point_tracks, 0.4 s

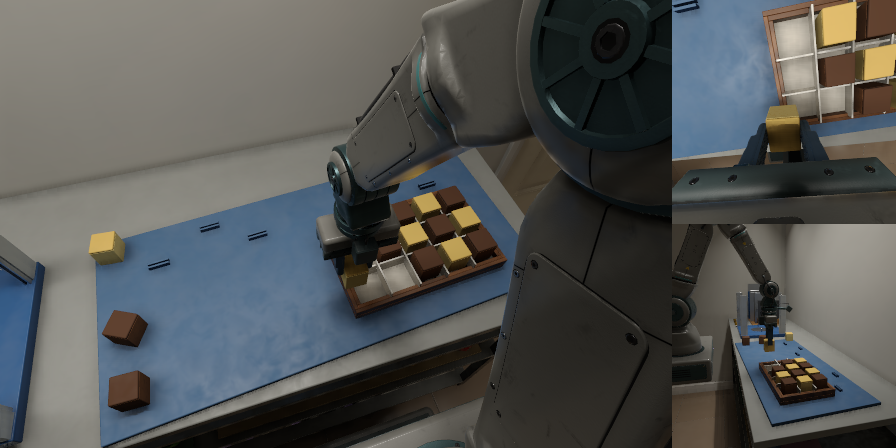R 29 64 634, -2 57 82, 96 -21 17, 38. Base. Camera 696, 1 -57 -82
0: (357.5, 220.2, 0.535)
1: (335.6, 266.4, 0.629)
2: (369.4, 258.3, 0.639)
base: (0.000, 0.000, 0.000)

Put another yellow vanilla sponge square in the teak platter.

0: (411.0, 209.3, 0.557)
1: (383.9, 256.4, 0.651)
2: (413.8, 246.8, 0.662)
